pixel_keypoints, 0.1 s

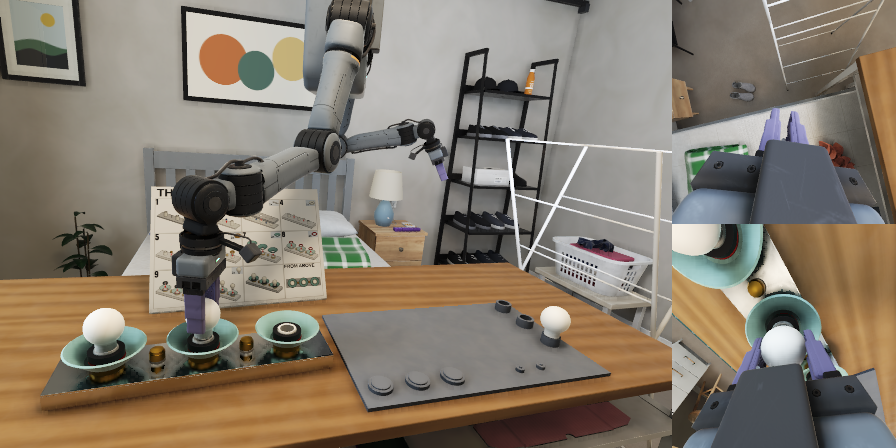R -230 161 660, -7 96 27, 5 -26 96, 55. L 440 -195 1553, 42 85 32, -13 40 -91, 14. Base. Camera 446, 8 -96 -26

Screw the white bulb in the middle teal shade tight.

R365539499350649507381625488 L596388500 B500500500
